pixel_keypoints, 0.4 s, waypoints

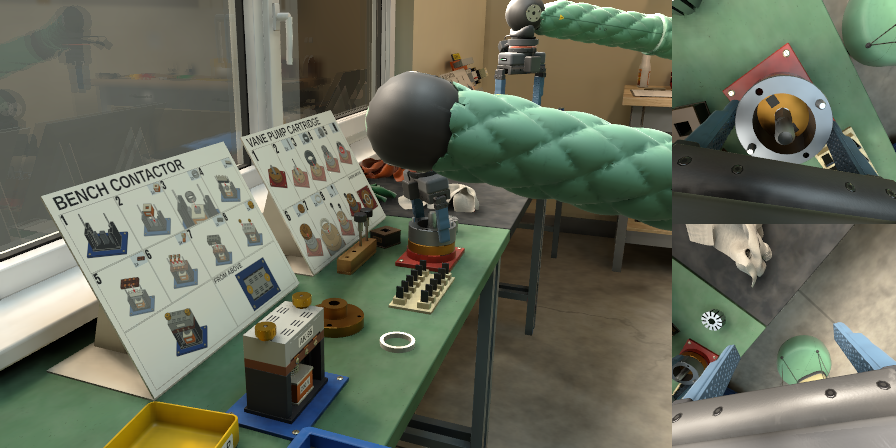R 440 -289 1543, 1 96 30, 87 -15 47, 110. L 197 9 1315, 17 92 35, 33 28 -90, 96. Camera 474, -1 -95 -30

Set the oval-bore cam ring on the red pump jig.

R684244500660323500699318500 L587424500610520495581492505
